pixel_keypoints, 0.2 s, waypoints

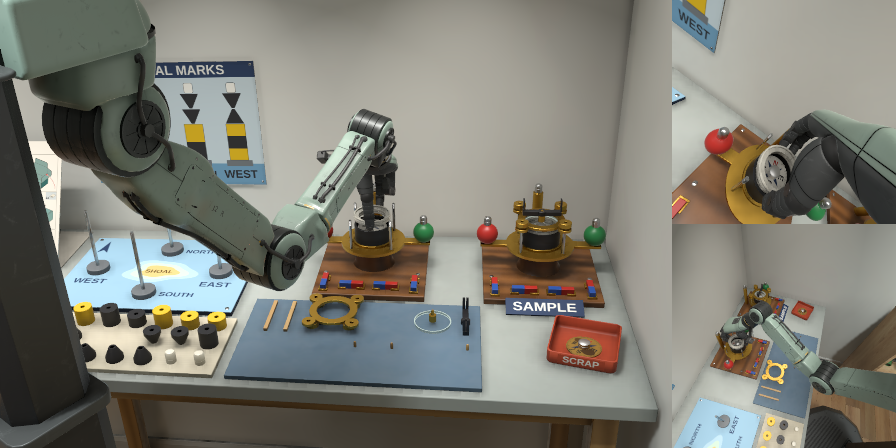R 78 -27 1654, 6 89 46, 15 -46 87, 73, tips 20 8 149, 31 100 150, 8 100 150, -13 51 67. Base. Camera 878, -6 -89 -46

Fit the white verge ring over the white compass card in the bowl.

R533410503534500507537475499t501513500i499494500m500494499r500499501 B500500500
